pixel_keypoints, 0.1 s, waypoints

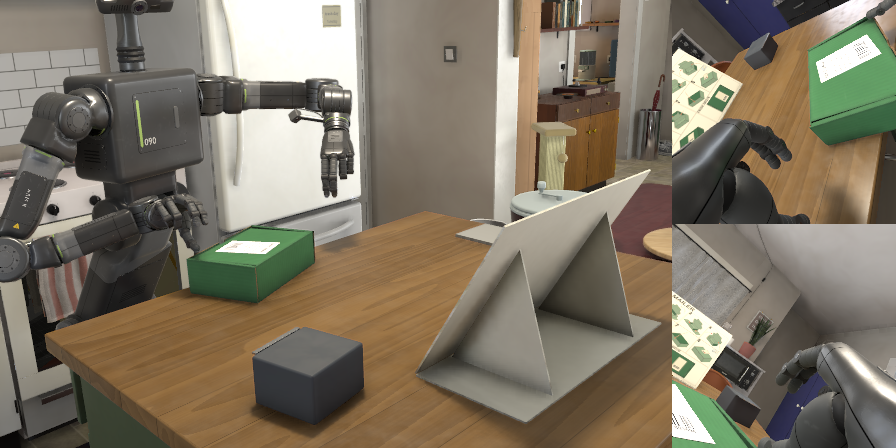R -278 19 1397, 54 63 -56, 24 -75 -61, 55, tips 15 12 124, 24 81 126, 6 82 126, -10 40 66, -21 39 59. L -11 -82 1630, 4 98 19, 5 -19 98, 55, tips 15 -12 125, 24 -82 126, 6 -82 125, -10 -41 66, -21 -39 60. Base. Camera 521, -4 -96 -28

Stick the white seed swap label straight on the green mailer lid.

R336453494358529496363484493t500500500i500500500m500500500r500499499l500500500 L486373504489445506487453502t500500500i500498500m500498500r500500500l500500500 B500500500
